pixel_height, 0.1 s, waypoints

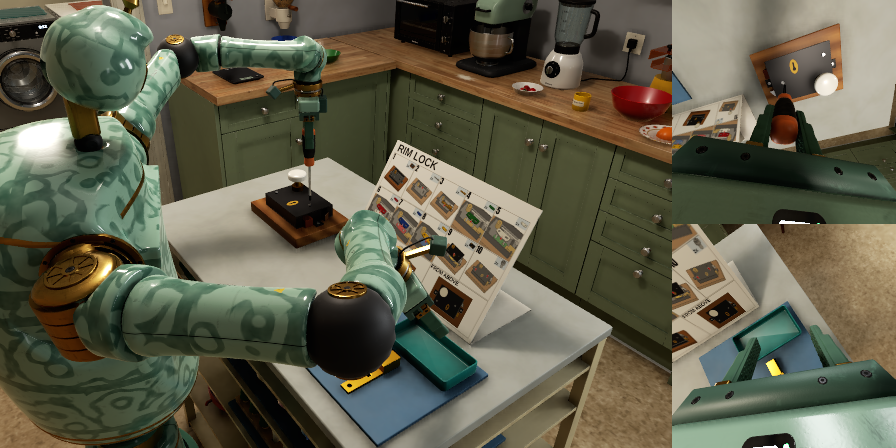R 162 624 738, 56 81 16, 26 1 -96, 70. L -65 550 1307, 0 100 -1, -10 1 100, 28. Base. Camera 797, 0 52 86, 100 0 0

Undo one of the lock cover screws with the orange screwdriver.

R430313172500500501500 L308140248500500500472 B500500500
